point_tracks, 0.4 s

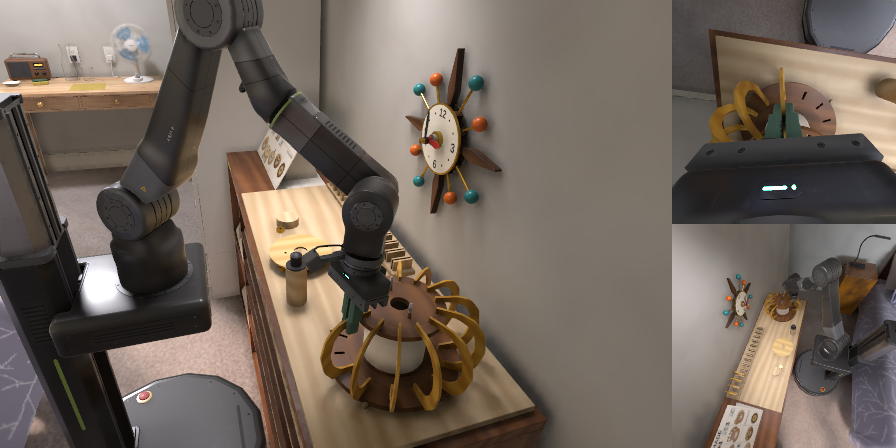R 24 173 726, -12 89 45, -51 -44 74, 5. Base. Camera 655, 4 -87 -49
0: (359.4, 264.9, 0.672)
1: (352.8, 327.6, 0.717)
2: (345.3, 318.8, 0.735)
base: (0.000, 0.000, 0.000)

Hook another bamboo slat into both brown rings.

0: (359.4, 264.8, 0.672)
1: (355.2, 330.3, 0.711)
2: (343.0, 316.2, 0.740)
